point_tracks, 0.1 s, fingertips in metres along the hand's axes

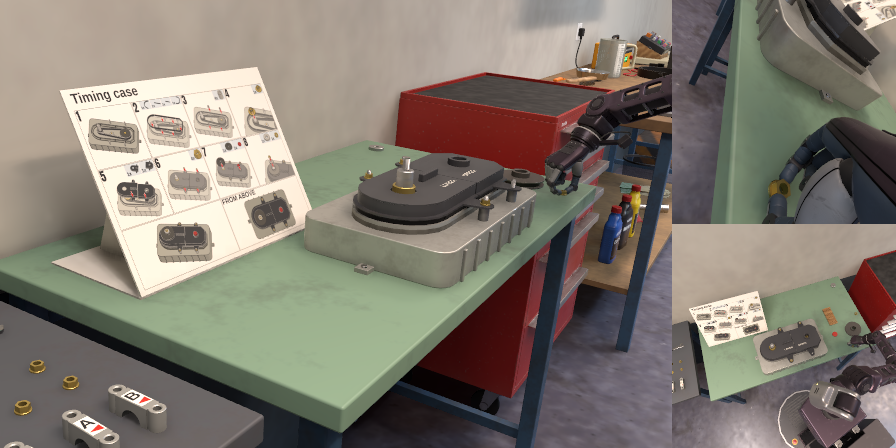R 487 -63 1617, -7 94 33, -90 9 -43, 5, tips 15 26 91, 15 50 92, 6 37 57, -8 34 51, -18 33 46. Base. Camera 455, 7 -94 -33
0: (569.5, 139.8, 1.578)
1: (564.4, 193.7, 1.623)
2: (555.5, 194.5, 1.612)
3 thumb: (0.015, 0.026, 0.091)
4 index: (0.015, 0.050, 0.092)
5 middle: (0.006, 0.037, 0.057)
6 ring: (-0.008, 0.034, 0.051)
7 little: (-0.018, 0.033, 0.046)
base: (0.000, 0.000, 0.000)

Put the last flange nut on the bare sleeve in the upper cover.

0: (563.1, 130.3, 1.531)
1: (556.7, 186.0, 1.576)
2: (550.2, 186.9, 1.565)
3 thumb: (0.015, 0.033, 0.088)
4 index: (0.016, 0.042, 0.088)
5 middle: (0.006, 0.037, 0.055)
6 ring: (-0.008, 0.034, 0.050)
7 little: (-0.018, 0.034, 0.045)
